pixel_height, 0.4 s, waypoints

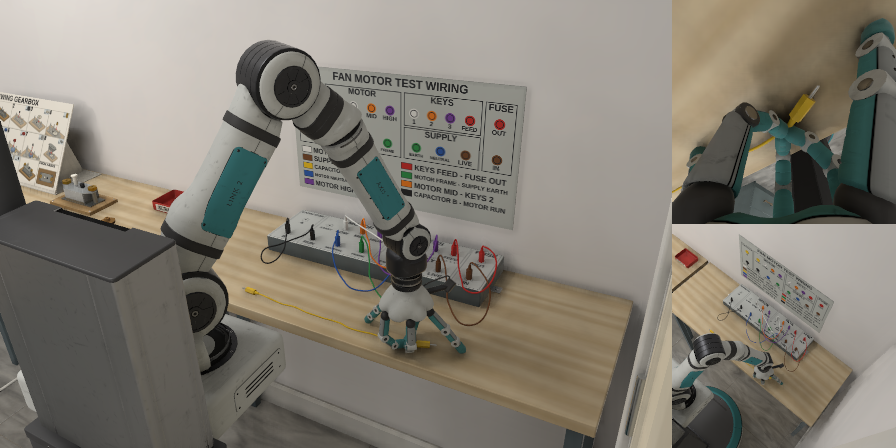R 105 811 1002, 0 100 0, -52 0 -85, 0, tips 0 -5 133, 105 -34 136, 5 4 133, -5 5 133, -105 -34 136. Base. Camera 814, -2 46 89, 100 5 0

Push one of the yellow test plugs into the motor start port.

R402326048500500500506t500517483i494502504m489488486r512486485l508503506 B500500500
